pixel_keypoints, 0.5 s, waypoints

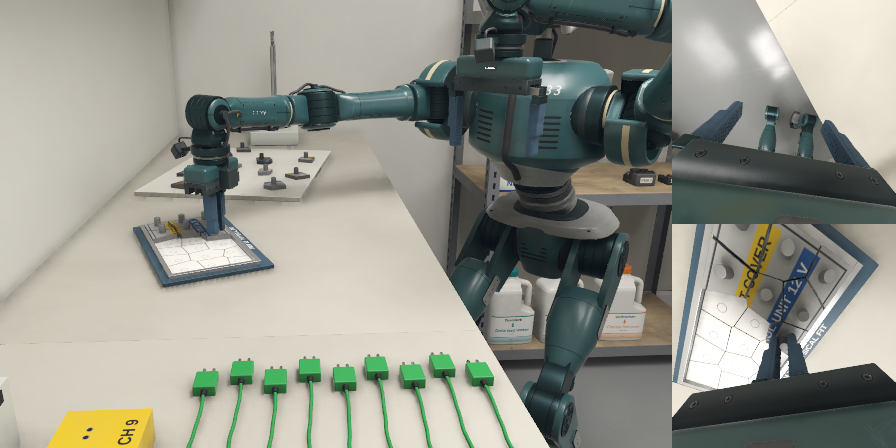R -224 2 1130, 0 95 32, 38 -30 88, 11. L 228 -119 885, 0 95 31, -75 -21 62, 110. Base. Camera 391, 0 -95 -31

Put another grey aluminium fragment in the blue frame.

R375408501373506495386496505 L661251500 B500500500
